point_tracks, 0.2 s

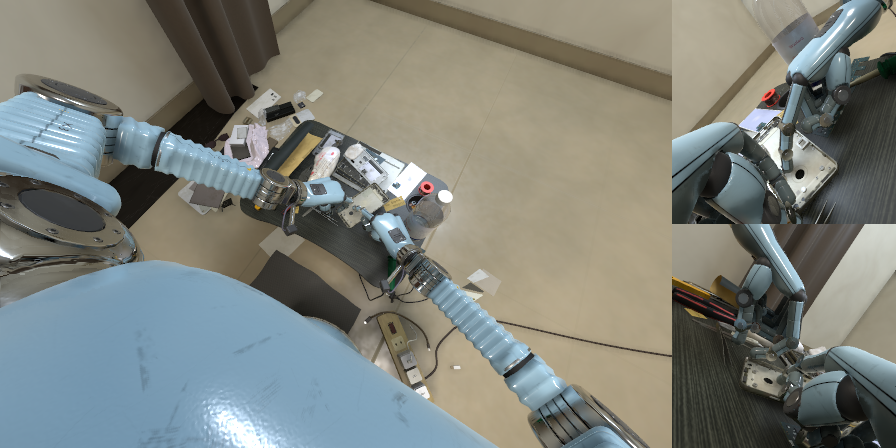R 102 16 696, -19 21 96, -36 -92 13, 0, tips 34 119 86, 32 167 127, 6 63 69, -9 58 62, -21 58 56. L -4 -42 686, -7 39 92, -92 33 -21, 0, tips 17 -75 126, 18 -104 128, 5 -69 81, -9 -63 72, -21 -61 63. Camera 925, 0 -36 -93
0: (383.3, 219.3, 0.580)
1: (369.4, 231.1, 0.694)
2: (366.9, 225.1, 0.697)
3: (0.034, 0.119, 0.086)
4: (0.032, 0.167, 0.127)
5: (0.006, 0.063, 0.069)
6: (-0.009, 0.058, 0.062)
7: (-0.021, 0.058, 0.056)
10: (336.7, 188.2, 0.576)
11: (330.8, 210.2, 0.684)
12: (336.8, 208.1, 0.688)
13: (0.017, -0.075, 0.126)
14: (0.018, -0.104, 0.128)
15: (0.005, -0.069, 0.081)
16: (-0.009, -0.063, 0.072)
17: (-0.021, -0.061, 0.063)

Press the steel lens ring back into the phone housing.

0: (382.1, 220.3, 0.594)
1: (370.2, 233.9, 0.706)
2: (367.8, 228.0, 0.710)
4: (0.028, 0.151, 0.136)
6: (-0.010, 0.058, 0.063)
7: (-0.020, 0.058, 0.056)
10: (334.6, 188.4, 0.578)
11: (328.9, 210.4, 0.686)
12: (335.1, 208.3, 0.690)
13: (0.016, -0.075, 0.126)
15: (0.005, -0.069, 0.082)
16: (-0.010, -0.063, 0.072)
17: (-0.020, -0.061, 0.063)
